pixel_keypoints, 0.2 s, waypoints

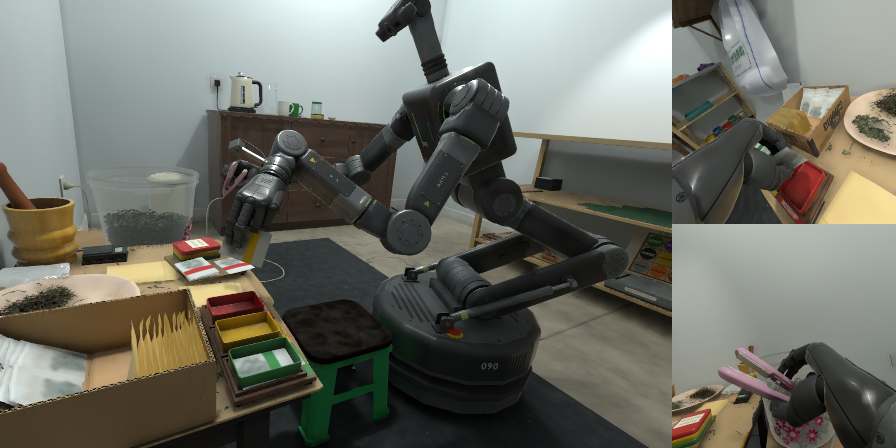R -344 -144 1190, -36 58 -73, -74 -65 -16, 35, tips 14 20 124, 24 71 125, 6 70 125, -10 41 61, -22 40 56. L -184 30 667, -33 94 4, 3 -4 100, 2, tips 15 -39 124, 24 -55 125, 6 -56 125, -10 -41 59, -22 -40 53. Base. Camera 379, 8 -96 -28

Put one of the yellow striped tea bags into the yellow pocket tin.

R415409500401440499392427501t501505499i500499500m500498500r500500500l500500500 L416435469402531458400533466t501497499i500501500m500501499r500500500l500500500 B500500500
